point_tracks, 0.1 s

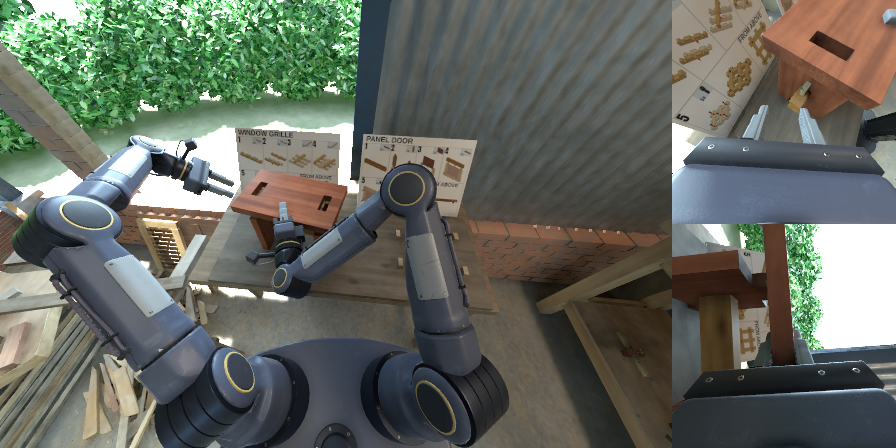R -149 -39 643, -23 -75 62, 0 -63 -77, 24. L -345 -115 727, 68 30 67, 25 76 -60, 44. Base. Camera 719, 0 -62 -78
0: (286.9, 243.4, 0.569)
1: (284.3, 214.5, 0.660)
2: (281.6, 204.1, 0.626)
10: (187.2, 170.9, 0.648)
11: (228.3, 194.4, 0.708)
12: (229.0, 181.3, 0.747)
base: (0.000, 0.000, 0.000)

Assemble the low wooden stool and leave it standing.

0: (287.4, 243.3, 0.569)
1: (284.0, 211.3, 0.650)
2: (282.7, 206.6, 0.634)
10: (187.6, 170.7, 0.647)
11: (228.8, 194.3, 0.707)
12: (229.4, 181.1, 0.746)
